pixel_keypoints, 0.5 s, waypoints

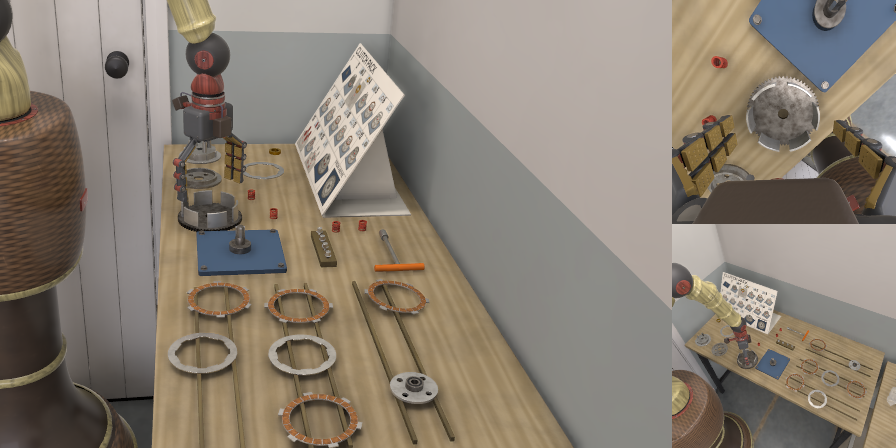R -256 -67 1607, -6 90 44, -59 32 -74, 132. Base. Camera 1544, 6 -90 -44

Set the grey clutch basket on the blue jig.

R374386509400452508347485509
